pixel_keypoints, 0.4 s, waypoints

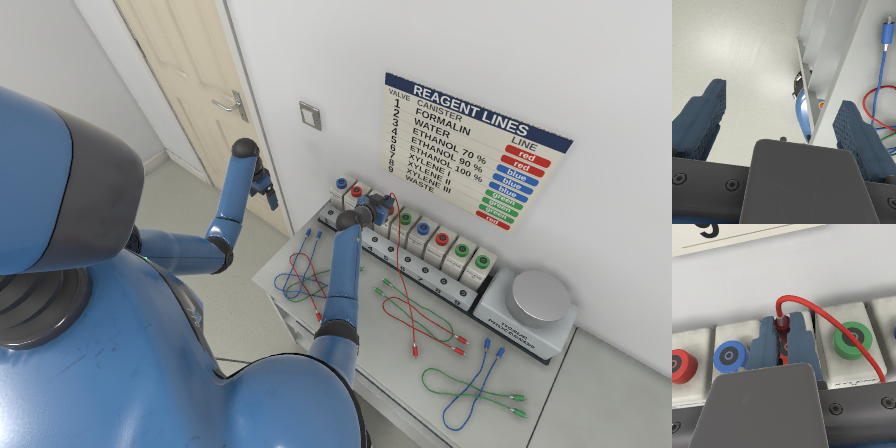R 166 -72 1085, 58 -32 75, 78 48 -40, 12. L -250 -87 1181, 6 57 82, 78 48 -39, 94. Base. Camera 1065, -6 -57 -82

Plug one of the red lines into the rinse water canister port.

R532480500548461498553466502 L418426500 B500500500
